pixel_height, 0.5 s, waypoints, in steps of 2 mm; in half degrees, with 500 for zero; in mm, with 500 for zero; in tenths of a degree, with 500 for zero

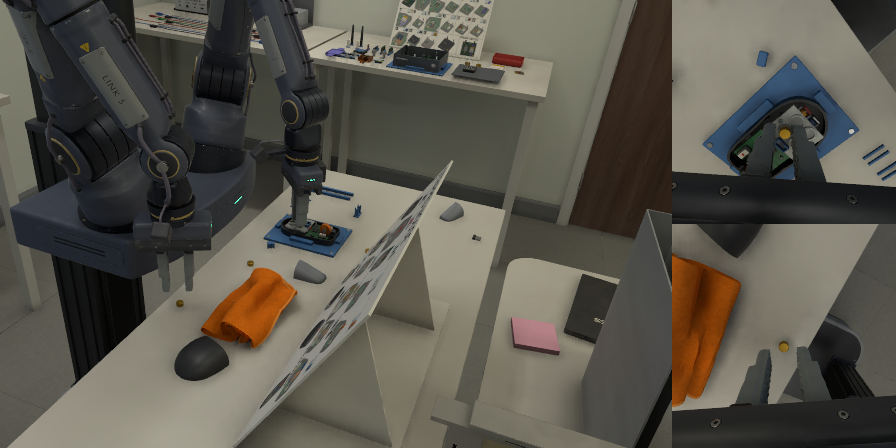R -213 564 773, 0 100 0, -99 0 -16, 24. L -32 567 1022, 0 100 0, -37 0 93, 16. Base. Camera 1413, 4 49 87, 100 -7 0

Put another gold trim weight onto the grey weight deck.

R177281425 L345217432500558499508 B500500500
